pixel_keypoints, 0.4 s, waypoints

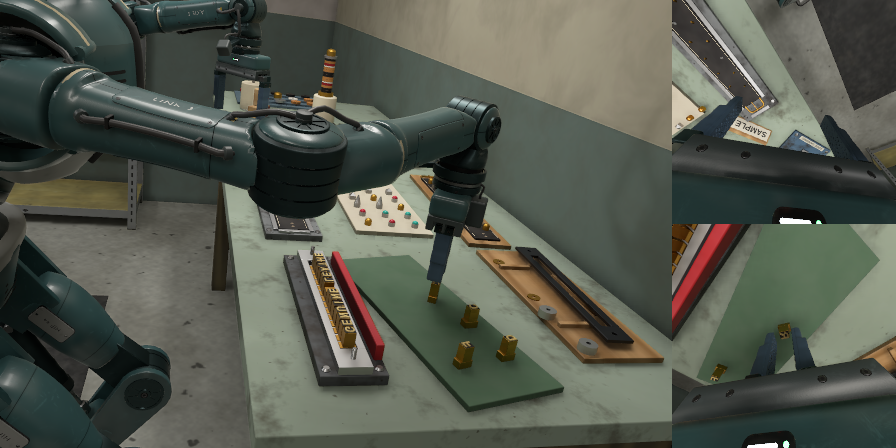R 143 63 834, -14 92 36, 31 -31 90, 22. L -209 -247 1276, -15 92 36, -82 -32 47, 110. Base. Camera 1201, 14 -92 -36

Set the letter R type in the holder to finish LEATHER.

R613472511 B500500500
